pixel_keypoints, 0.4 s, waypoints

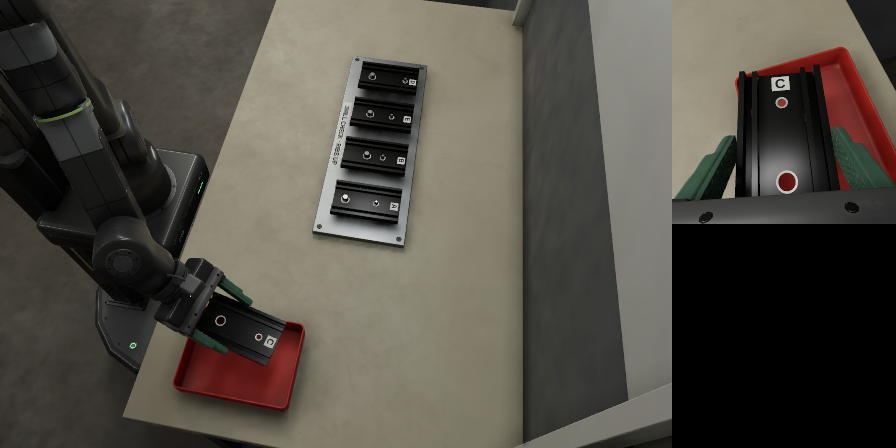R -175 168 865, 58 58 57, -38 82 -44, 79. Base. Camera 929, 0 -50 -87

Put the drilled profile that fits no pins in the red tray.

R331643496398649495384718499 B500500500
